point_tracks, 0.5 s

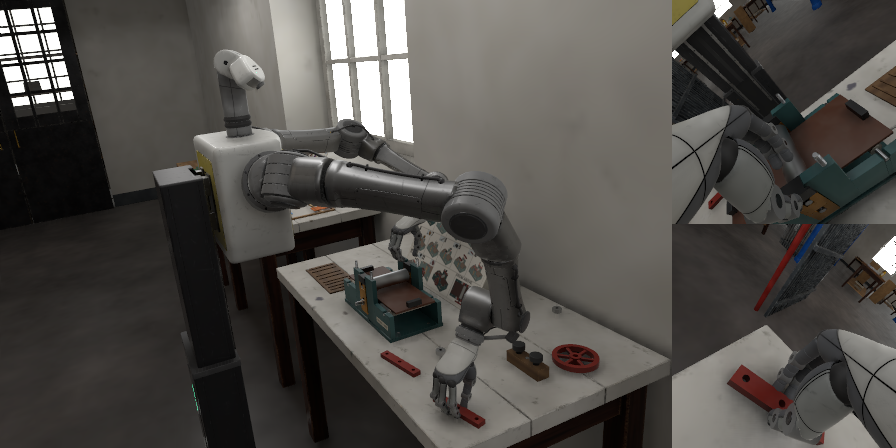R 274 409 1181, 10 95 30, -78 27 -56, 18, tips 16 32 134, 25 67 135, 7 67 135, -11 67 131. L 220 94 1646, 11 95 30, 93 -20 31, 38, tips 14 -23 134, 25 -78 135, 7 -78 135, -12 -78 131. Base. Camera 794, -11 -95 -31
0: (455.7, 359.5, 1.144)
1: (463.1, 402.1, 1.191)
2: (451.9, 410.1, 1.170)
3: (0.016, 0.032, 0.134)
4: (0.025, 0.067, 0.135)
5: (0.007, 0.067, 0.135)
6: (-0.011, 0.067, 0.131)
10: (403.0, 216.4, 1.610)
11: (413.9, 251.1, 1.655)
12: (397.3, 255.2, 1.637)
13: (0.014, -0.023, 0.134)
14: (0.025, -0.078, 0.135)
15: (0.007, -0.078, 0.135)
16: (-0.012, -0.078, 0.131)
base: (0.000, 0.000, 0.000)

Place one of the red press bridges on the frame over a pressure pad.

0: (445.0, 318.4, 1.151)
1: (450.7, 363.7, 1.194)
2: (443.5, 368.1, 1.182)
3: (0.018, 0.060, 0.124)
4: (0.023, 0.051, 0.129)
5: (0.006, 0.059, 0.132)
6: (-0.011, 0.063, 0.130)
10: (388.2, 202.7, 1.672)
11: (398.0, 236.1, 1.721)
12: (383.8, 240.7, 1.693)
